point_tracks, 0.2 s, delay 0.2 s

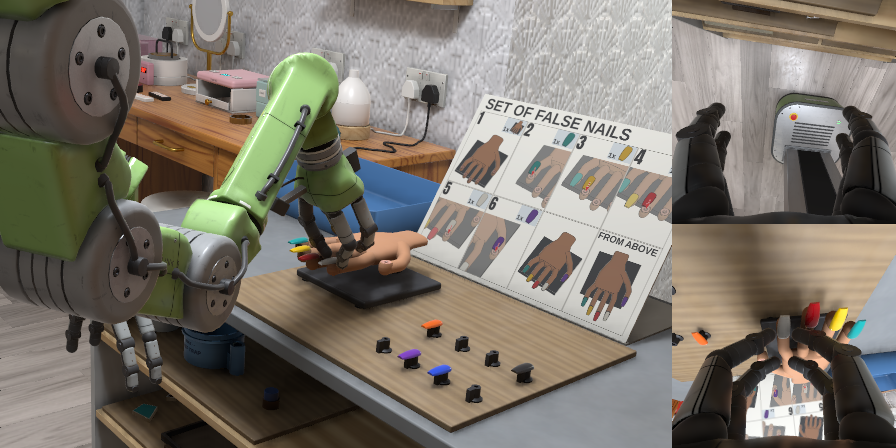R 10 32 1241, 20 77 60, -63 -37 68, 17, tips 19 -17 146, 18 17 147, -18 12 145, -18 -12 145. L -306 184 1245, -7 96 29, 72 25 -65, 126, tips 18 74 147, 18 -74 147, -18 -74 147, -18 74 147. Base. Camera 1246, 7 -95 -29
0: (324.2, 175.6, 1.169)
1: (351.4, 251.7, 1.228)
2: (334.0, 241.2, 1.254)
3: (0.019, -0.017, 0.146)
4: (0.018, 0.017, 0.147)
5: (-0.018, 0.012, 0.145)
6: (-0.018, -0.012, 0.145)
10: (111.9, 275.3, 1.211)
11: (142.6, 376.7, 1.198)
12: (83.0, 339.8, 1.293)
13: (0.018, 0.074, 0.147)
14: (0.018, -0.074, 0.147)
15: (-0.018, -0.074, 0.147)
16: (-0.018, 0.074, 0.147)
base: (0.000, 0.000, 0.000)

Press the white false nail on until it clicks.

0: (325.2, 165.7, 1.165)
1: (350.6, 241.8, 1.227)
2: (332.5, 229.8, 1.253)
4: (0.018, 0.018, 0.147)
5: (-0.018, 0.017, 0.146)
6: (-0.018, -0.016, 0.146)
